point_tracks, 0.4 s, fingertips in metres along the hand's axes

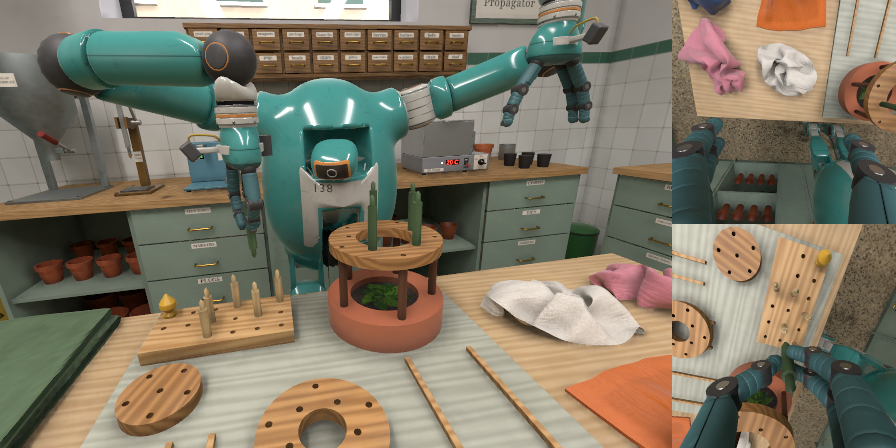R -139 -5 517, 3 94 34, -49 -28 83, 4, tips 0 -10 145, 12 11 146, -12 10 147. L 380 -196 579, 5 95 30, -98 10 -16, 126, tips 0 75 145, 12 -74 147, -12 -74 147. Base. Camera 1160, -4 -95 -30
0: (239.8, 144.1, 0.476)
1: (251.2, 221.7, 0.507)
2: (247.4, 217.8, 0.526)
3 thumb: (0.000, -0.010, 0.145)
4 index: (0.012, 0.011, 0.146)
5 middle: (-0.012, 0.010, 0.147)
10: (553.8, 41.3, 0.543)
11: (507.6, 117.1, 0.567)
12: (577.7, 113.6, 0.591)
13 thumb: (0.000, 0.075, 0.145)
14 index: (0.012, -0.074, 0.147)
15 middle: (-0.012, -0.074, 0.147)
base: (0.000, 0.000, 0.000)

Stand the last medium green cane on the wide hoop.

0: (299.6, 121.7, 0.482)
1: (307.5, 199.5, 0.515)
2: (301.9, 196.9, 0.531)
3 thumb: (0.000, -0.007, 0.144)
4 index: (0.012, 0.009, 0.146)
5 middle: (-0.012, 0.007, 0.146)
10: (554.0, 41.5, 0.543)
11: (507.7, 117.3, 0.567)
12: (577.8, 113.9, 0.591)
